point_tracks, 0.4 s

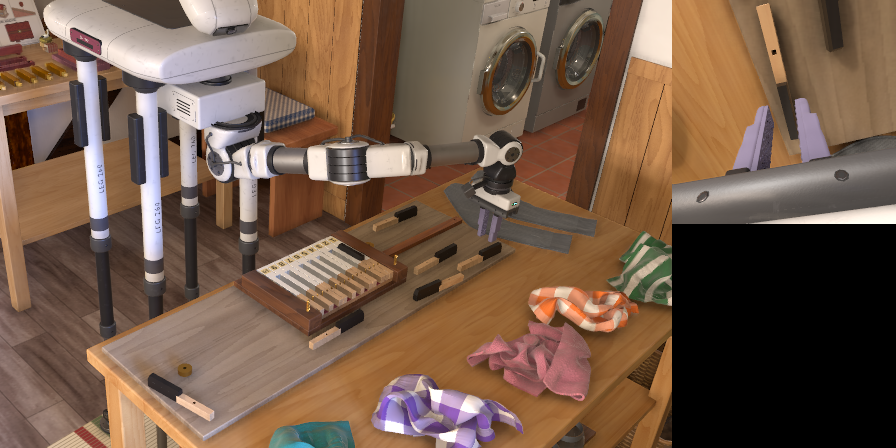R 361 23 1932, -8 86 50, -66 -42 62, 22. Base. Camera 1043, 7 -86 -50
0: (495.2, 187.9, 1.872)
1: (493.3, 236.3, 1.919)
2: (479.6, 228.8, 1.945)
base: (0.000, 0.000, 0.000)

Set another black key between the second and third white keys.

0: (494.6, 189.2, 1.874)
1: (493.0, 237.5, 1.920)
2: (479.2, 230.1, 1.947)
